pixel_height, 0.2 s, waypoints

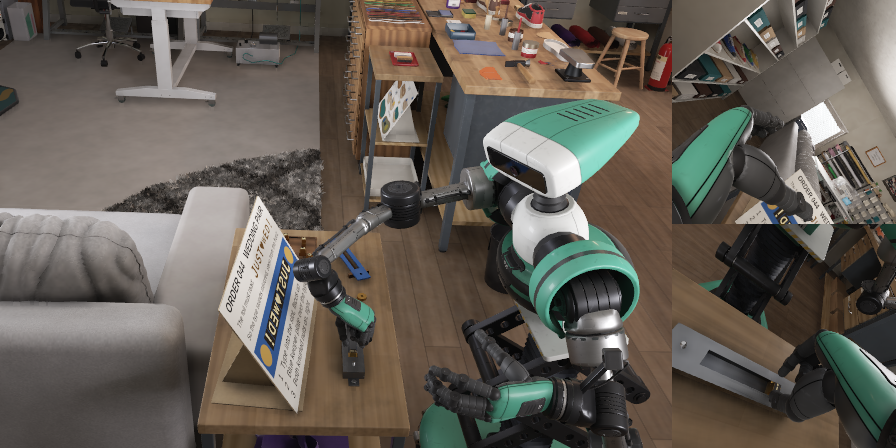R 97 975 1035, -2 100 -4, 100 1 -8, 10, tips 15 29 124, 15 64 125, 6 44 70, -10 40 64, -21 40 58. L 220 652 675, -71 -11 69, 70 -1 71, 96, tips 15 12 123, 21 -106 124, 4 -106 125, -13 -107 122, -28 -104 102. Base. Camera 1029, 3 54 84, 100 -6 0

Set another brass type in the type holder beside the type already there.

R355327058499532500500t500500500i499499500m500500501r500500502l500500501 L458353377500500500500 B500500500
